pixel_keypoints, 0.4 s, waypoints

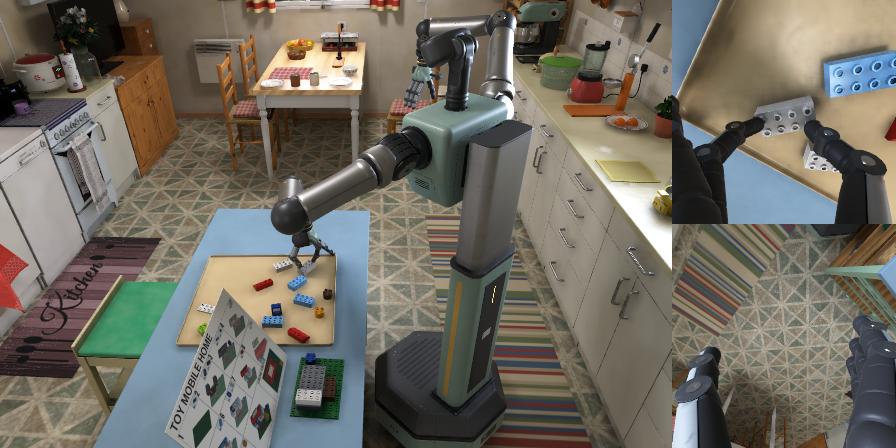R 365 -529 2049, 3 83 56, -76 38 -53, 126, tips 0 -75 145, 23 74 147, 0 74 147, -23 74 147. L -105 134 1721, 3 83 56, -84 33 -44, 40, tips 0 30 145, 23 -98 133, 0 -28 146, -23 -98 133. Base. Camera 1112, -3 -83 -56

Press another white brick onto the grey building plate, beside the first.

R586271500 L468512498465557500475550496t500490498i500508506m500516496r500510507 B500500500
